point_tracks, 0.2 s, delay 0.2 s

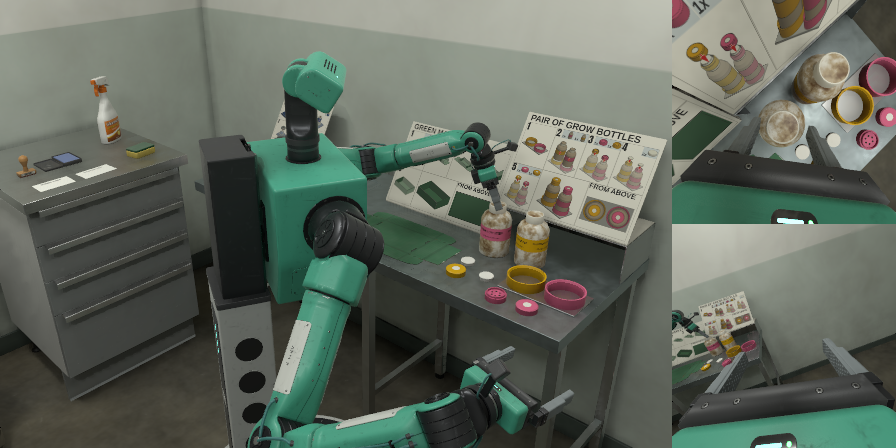R 330 250 1068, 80 -22 56, 59 45 -67, 110. L 478 -69 1919, 38 85 36, -13 44 -89, 68. Base. Camera 968, -2 -90 -44
0: (486.1, 401.1, 1.001)
1: (504.7, 351.4, 1.111)
2: (567.5, 399.2, 1.024)
10: (484.0, 164.1, 1.875)
11: (497.4, 206.0, 1.880)
12: (494.8, 193.9, 1.958)
base: (0.000, 0.000, 0.000)

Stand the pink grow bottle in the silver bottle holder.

0: (486.1, 401.3, 1.000)
1: (504.7, 351.5, 1.111)
2: (567.5, 399.2, 1.024)
10: (484.4, 169.6, 1.883)
11: (497.9, 211.2, 1.888)
12: (495.2, 199.0, 1.966)
base: (0.000, 0.000, -0.001)
